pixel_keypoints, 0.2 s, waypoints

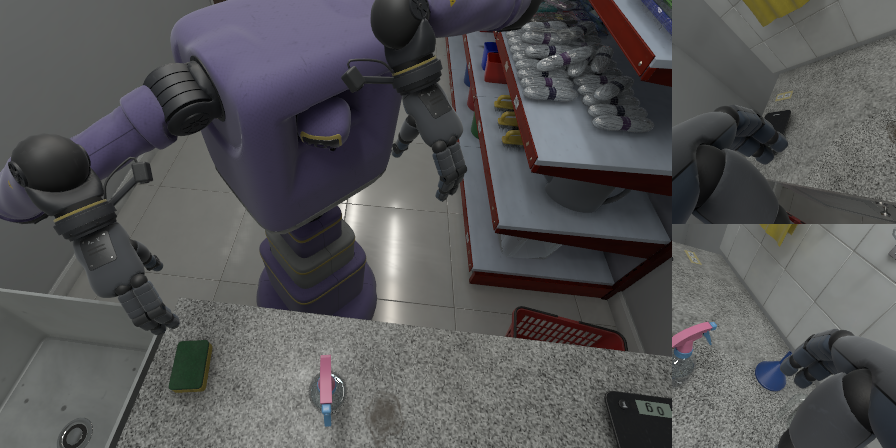R -246 95 496, 17 60 78, 41 68 -61, 83, tips 17 -11 104, 26 92 107, 7 92 107. L 127 -82 530, 1 59 81, -61 -63 48, 83, tips 17 11 104, 26 -92 107, 7 -92 107. Camera 774, -1 -59 -80

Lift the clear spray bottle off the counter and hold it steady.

R263569527333591515327686500t500500500i500500500m500500500 L601312500560389500610447500
